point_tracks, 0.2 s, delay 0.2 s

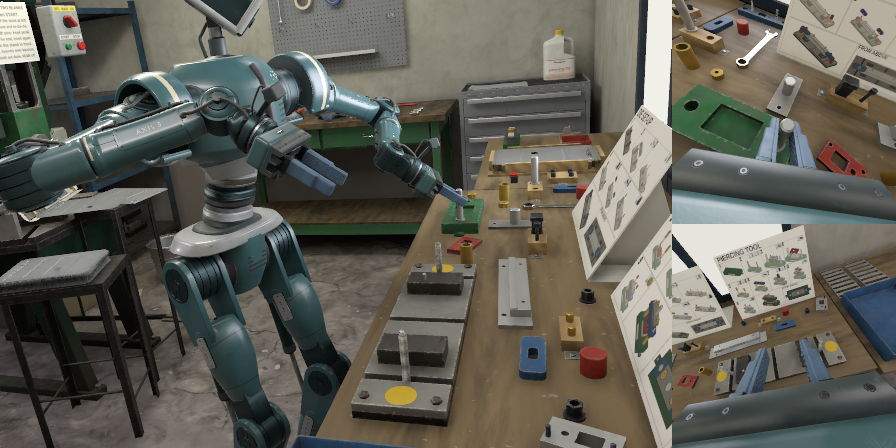R -6 -65 880, 84 53 -12, -35 35 -87, 44. L 310 -60 1443, 87 49 10, -7 32 -95, 15. Base. Camera 502, -12 -94 -31
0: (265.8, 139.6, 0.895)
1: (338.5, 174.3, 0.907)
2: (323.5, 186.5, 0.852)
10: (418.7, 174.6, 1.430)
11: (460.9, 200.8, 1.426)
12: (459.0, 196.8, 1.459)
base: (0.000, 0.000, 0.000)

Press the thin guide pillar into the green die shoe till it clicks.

0: (265.5, 139.8, 0.895)
1: (338.3, 174.5, 0.907)
2: (323.2, 186.7, 0.852)
10: (418.7, 174.6, 1.431)
11: (461.2, 201.4, 1.420)
12: (458.5, 196.0, 1.466)
